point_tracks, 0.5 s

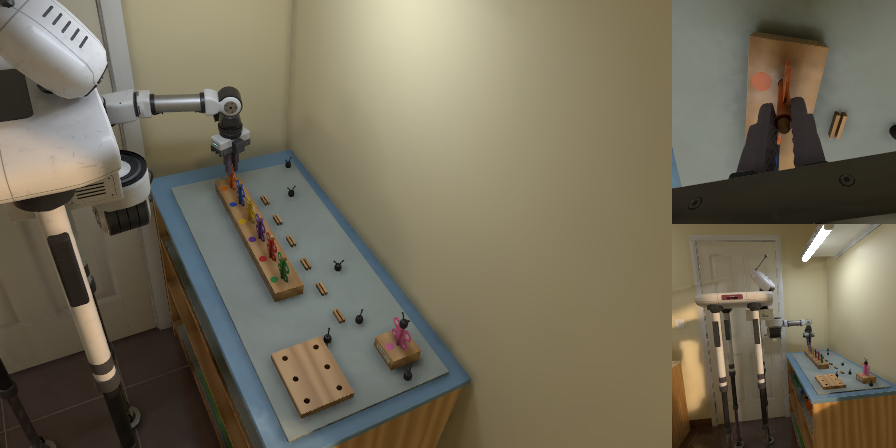R -316 -169 1677, -10 76 64, 67 -43 61, 13. Base. Camera 1117, 9 -75 -66
0: (229.6, 132.8, 1.599)
1: (226.1, 169.1, 1.666)
2: (234.8, 165.1, 1.687)
base: (0.000, 0.000, 0.000)

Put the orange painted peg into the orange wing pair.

0: (229.4, 137.1, 1.608)
1: (224.1, 173.9, 1.671)
2: (236.6, 168.0, 1.700)
